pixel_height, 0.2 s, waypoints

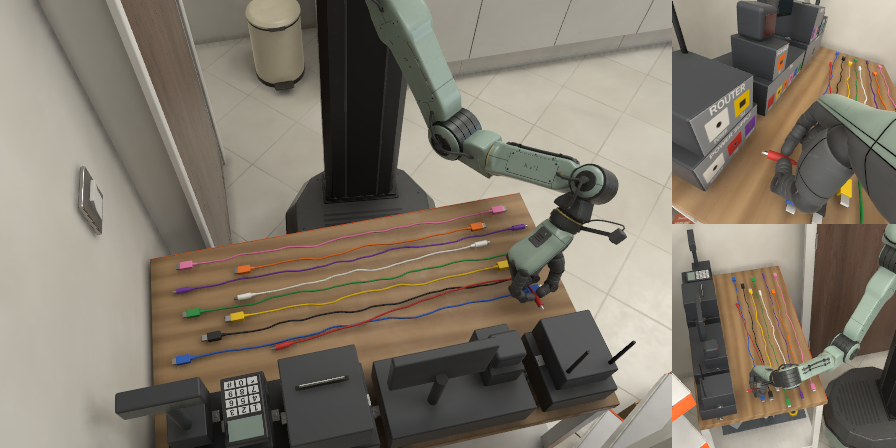R 397 1071 511, 12 91 -39, -96 1 -28, 0, tips 22 43 129, 24 67 131, 8 54 76, -14 51 68. Base. Camera 1108, -1 84 55, 100 2 0

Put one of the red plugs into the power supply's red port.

R535305028500513500500t501510495i502489494m500500500r500500500 B500500500
